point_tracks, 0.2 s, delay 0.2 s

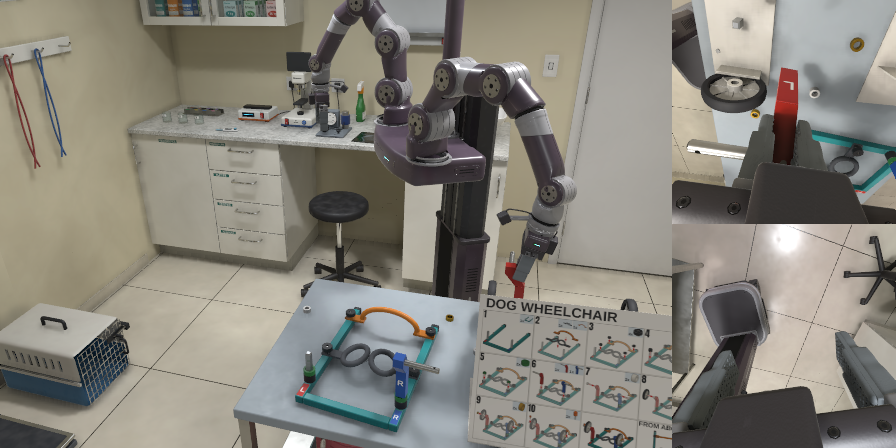R -54 -378 2035, 2 89 45, -18 -44 88, 94. L 443 117 1294, -19 84 50, -34 42 -84, 21. Base. Camera 898, -2 -90 -44
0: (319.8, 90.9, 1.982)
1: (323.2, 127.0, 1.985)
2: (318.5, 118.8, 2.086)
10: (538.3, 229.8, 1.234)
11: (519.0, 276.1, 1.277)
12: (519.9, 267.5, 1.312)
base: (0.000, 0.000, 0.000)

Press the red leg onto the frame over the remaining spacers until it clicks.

0: (315.5, 92.3, 1.991)
1: (319.2, 128.2, 1.994)
2: (314.7, 120.1, 2.095)
10: (531.1, 226.2, 1.237)
11: (513.1, 270.5, 1.289)
12: (513.6, 266.3, 1.306)
base: (0.048, -0.037, -0.087)
